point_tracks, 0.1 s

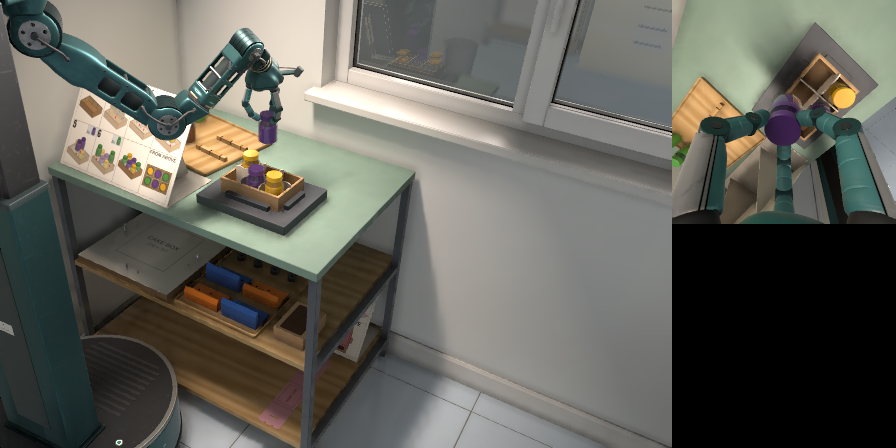R -184 -294 1756, 2 76 65, -36 61 -70, 36, tips 0 -27 152, 22 13 152, -23 13 152. Base. Camera 1795, 6 -83 -56
0: (262.8, 73.6, 1.678)
1: (271.2, 108.8, 1.776)
2: (262.2, 119.2, 1.736)
3: (0.000, -0.027, 0.152)
4: (0.022, 0.013, 0.152)
5: (-0.023, 0.013, 0.152)
base: (0.000, 0.000, 0.000)

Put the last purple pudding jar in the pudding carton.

0: (263.5, 81.2, 1.666)
1: (270.9, 117.6, 1.759)
2: (264.2, 125.5, 1.729)
3: (0.000, -0.007, 0.143)
4: (-0.003, 0.000, 0.138)
5: (-0.001, 0.001, 0.140)
base: (0.000, 0.000, 0.001)
